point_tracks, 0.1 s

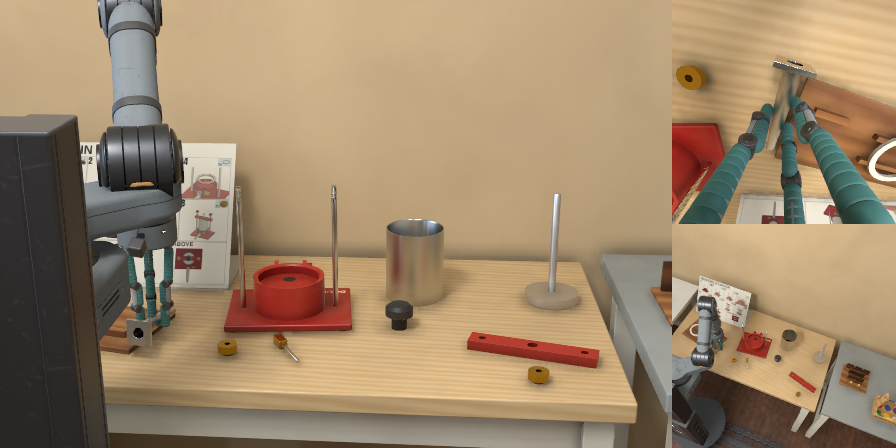R -319 162 1675, 0 95 30, -73 21 -65, 31. Base. Camera 723, -1 -95 -31
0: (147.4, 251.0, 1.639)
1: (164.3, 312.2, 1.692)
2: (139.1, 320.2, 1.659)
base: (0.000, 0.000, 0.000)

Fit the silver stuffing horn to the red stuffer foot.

0: (127.3, 234.1, 1.657)
1: (143.4, 295.5, 1.709)
2: (121.3, 302.5, 1.678)
